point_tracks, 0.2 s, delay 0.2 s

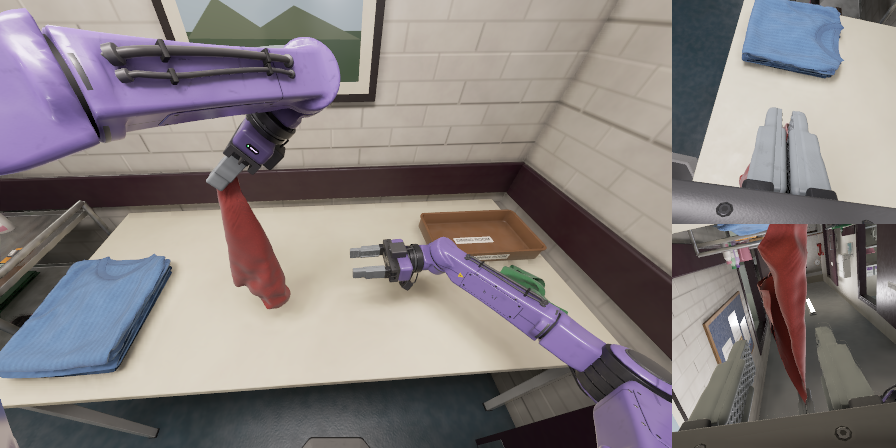R 49 94 581, -100 7 -2, 7 68 -73, 50. L -194 -76 401, -74 53 42, -7 -68 73, 6. Base. Head 0 43. Camera 691, 0 -73 -68
0: (404.3, 257.8, 0.584)
1: (353.4, 250.6, 0.607)
2: (357.1, 273.6, 0.556)
10: (262.8, 127.6, 0.350)
11: (220.9, 173.3, 0.410)
12: (216.4, 181.8, 0.391)
base: (0.000, 0.000, 0.000)
head: (0.001, 0.752)

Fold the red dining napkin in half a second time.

0: (387.2, 254.5, 0.589)
1: (337.7, 250.2, 0.605)
2: (339.3, 266.9, 0.567)
10: (262.9, 127.6, 0.350)
11: (220.4, 174.2, 0.408)
12: (216.9, 180.7, 0.393)
head: (-0.002, 0.753)
